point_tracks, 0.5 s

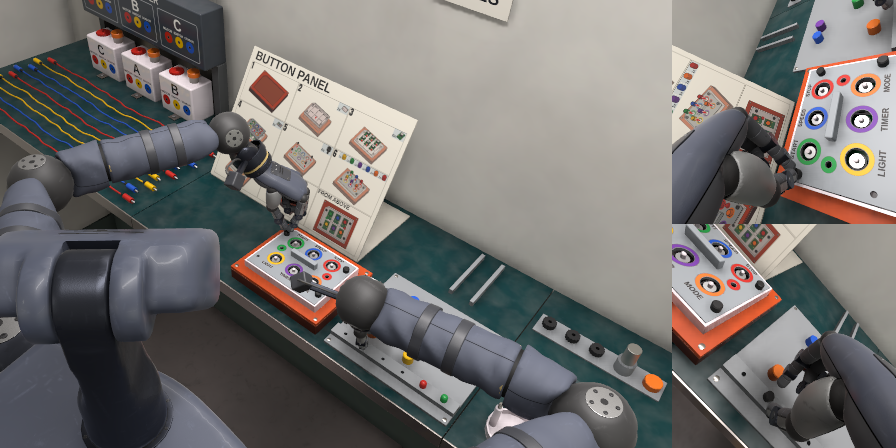R 51 186 1042, -7 75 66, 40 -59 71, 9, tips 15 30 124, 15 64 125, 6 43 74, -10 40 66, -21 39 59. L -94 2 1203, -7 75 66, -100 -4 -6, 0, tips 15 -42 123, 17 -53 126, 6 -43 69, -10 -41 61, -21 -40 55. Camera 1724, 6 -75 -66
0: (373.3, 285.0, 0.963)
1: (362.5, 340.2, 1.032)
2: (368.8, 327.9, 1.053)
3: (0.015, 0.030, 0.124)
4: (0.015, 0.064, 0.125)
5: (0.006, 0.043, 0.074)
6: (-0.010, 0.040, 0.066)
7: (-0.021, 0.039, 0.059)
10: (287.3, 174.4, 1.124)
11: (281.1, 223.7, 1.202)
12: (291.5, 224.1, 1.204)
13: (0.015, -0.042, 0.123)
14: (0.017, -0.053, 0.126)
15: (0.006, -0.043, 0.069)
16: (-0.010, -0.041, 0.061)
17: (-0.021, -0.040, 0.055)

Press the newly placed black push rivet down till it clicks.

0: (372.4, 289.1, 0.971)
1: (361.8, 343.7, 1.040)
2: (368.1, 331.2, 1.061)
3: (0.015, 0.030, 0.125)
10: (286.7, 184.4, 1.138)
11: (280.7, 232.5, 1.217)
12: (290.9, 232.9, 1.218)
13: (0.015, -0.046, 0.123)
14: (0.018, -0.050, 0.125)
